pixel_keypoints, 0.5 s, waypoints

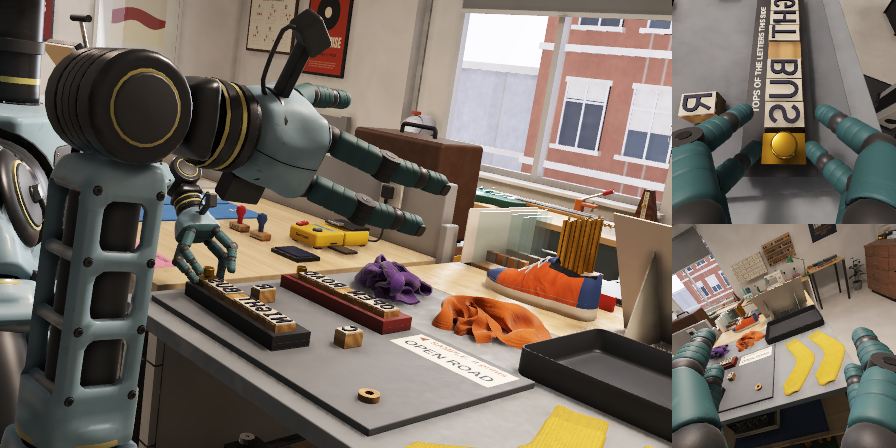R 28 -53 612, 71 9 69, 53 58 -62, 112, tips 19 -66 131, 19 66 131, -19 66 131, -19 -66 131. L -237 91 1454, 34 84 -42, -79 2 -61, 51, tips 19 34 131, 19 -34 131, -19 -26 129, -19 26 129. Base. Camera 458, 13 -97 -19

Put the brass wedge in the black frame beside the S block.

R415362500490340500583469500 L354471491352551489388549492t500500500i500500500m500495501r500506501 B500500500
